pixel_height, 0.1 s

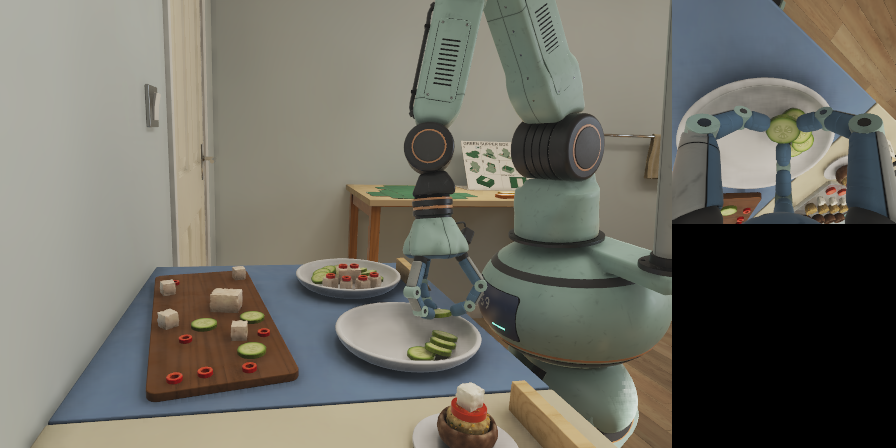R 164 271 658, 9 98 -20, 23 -22 -95, 33, tips 0 -25 132, 21 12 132, -21 11 132. Base. Camera 309, 1 20 98, 100 -3 0

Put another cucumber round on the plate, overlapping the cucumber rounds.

R438319032500500500485t500502499i497499498m504498498
